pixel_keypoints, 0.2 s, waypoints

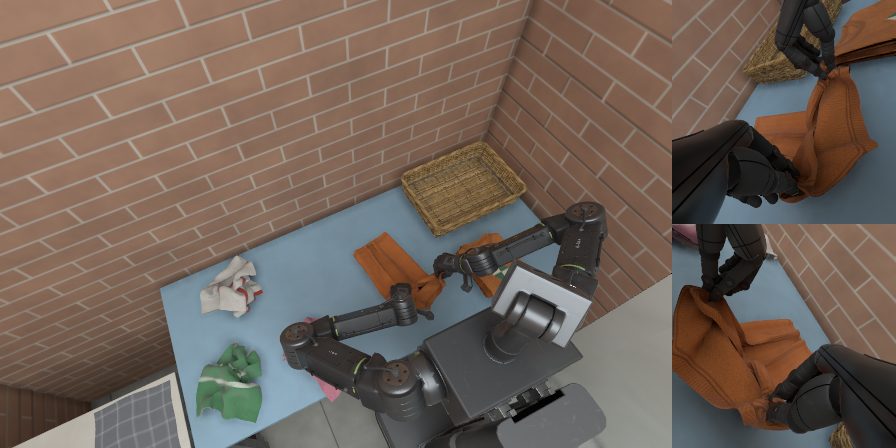R 349 171 1284, 8 53 84, -84 -42 35, 0, tips 13 31 105, 18 44 106, 2 41 105, -10 38 102, -23 40 91. L 221 248 1249, 7 53 84, -11 85 -52, 0, tips 12 -36 105, 19 -45 106, 3 -44 105, -11 -38 102, -23 -39 92. Base. Camera 1328, -7 -52 -85

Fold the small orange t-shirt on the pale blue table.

R595521505594551503589547504t506541474i497473486m503488493r500500500 L557558508554591502555582503t507456473i495528485m501511494r500500500l500500500 B500500500
